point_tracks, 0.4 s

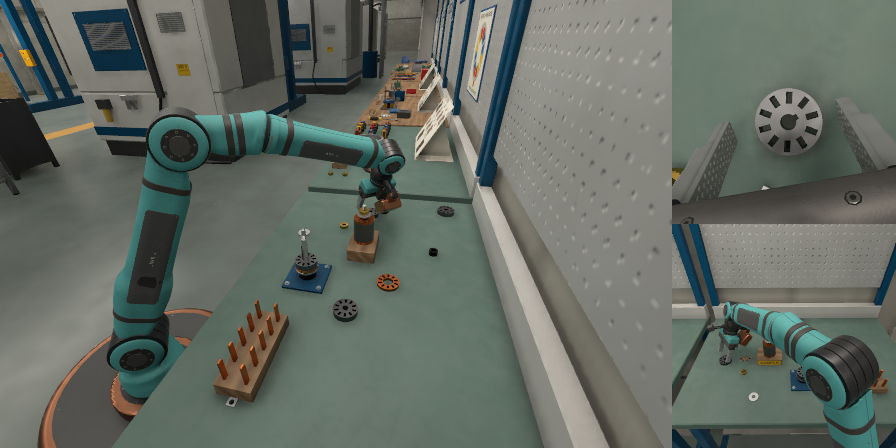R 124 -71 1079, -14 57 81, 92 -23 32, 79. Camera 555, -3 -85 -52
0: (378.3, 180.0, 0.982)
1: (357.2, 205.9, 1.063)
2: (381.9, 200.2, 1.095)

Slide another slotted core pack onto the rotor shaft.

0: (378.0, 187.5, 0.998)
1: (357.2, 212.6, 1.079)
2: (381.5, 206.7, 1.111)
